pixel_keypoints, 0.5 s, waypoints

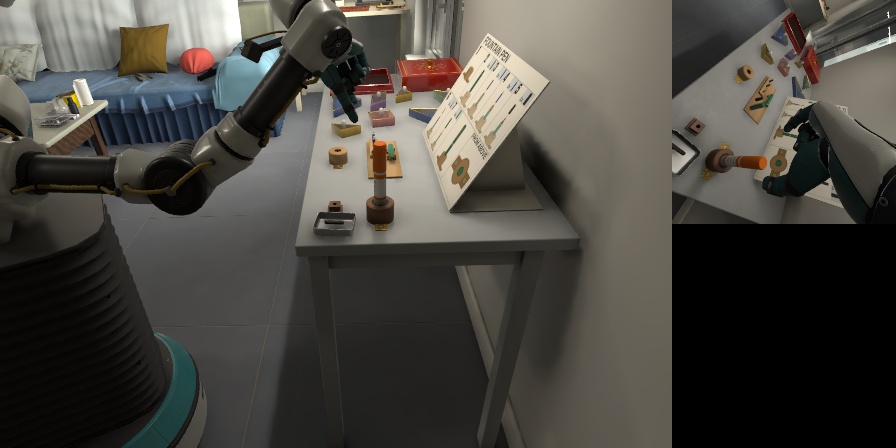R 30 -211 785, 45 74 50, 3 -57 82, 47, tips 16 4 124, 15 89 125, 6 43 74, -10 40 66, -21 39 59. Base. Camera 506, -6 -83 -56

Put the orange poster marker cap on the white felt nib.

done
